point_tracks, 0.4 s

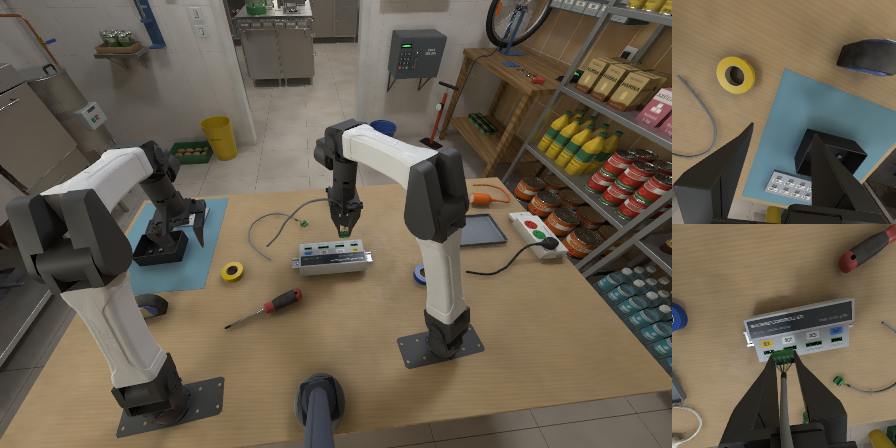R 23 22 673, -2 75 66, -99 6 -10, 25. L -398 59 672, 1 69 72, -97 18 -16, 75. Camera 644, 0 -67 -74
0: (345.9, 193.9, 0.594)
1: (351.7, 230.6, 0.676)
2: (335.1, 231.6, 0.671)
10: (162.7, 212.6, 0.585)
11: (165.8, 248.8, 0.664)
12: (204.0, 241.9, 0.679)

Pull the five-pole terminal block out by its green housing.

0: (353.6, 196.4, 0.604)
1: (355.1, 228.2, 0.697)
2: (342.8, 229.2, 0.692)
